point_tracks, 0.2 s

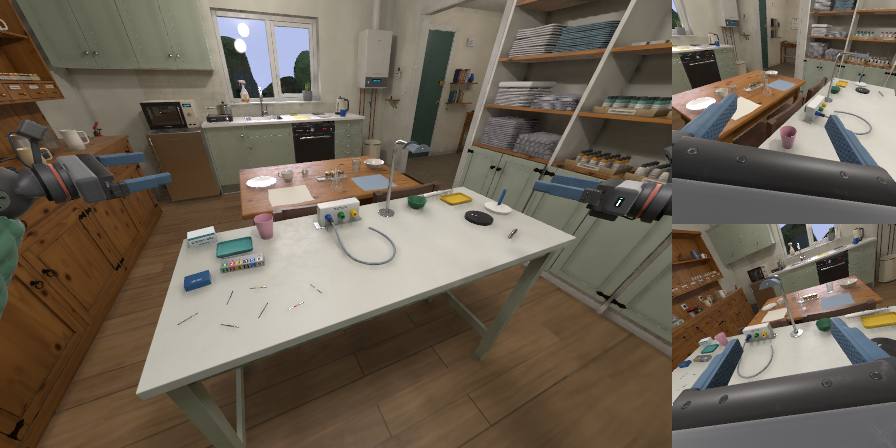R 472 -90 491, -56 -38 74, 83 -21 52, 110. L -403 -122 486, 58 -37 73, 79 48 -38, 110. Camera 464, 0 -85 -53
0: (634.8, 198.3, 0.403)
1: (539.7, 185.8, 0.458)
2: (559.4, 178.6, 0.525)
10: (69.7, 179.3, 0.399)
11: (164.1, 178.6, 0.461)
12: (135.7, 155.8, 0.511)

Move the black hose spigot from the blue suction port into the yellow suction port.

0: (624.9, 198.1, 0.406)
1: (531.8, 186.5, 0.464)
2: (551.6, 179.9, 0.528)
10: (70.4, 179.4, 0.400)
11: (164.6, 178.5, 0.462)
12: (136.2, 155.8, 0.512)
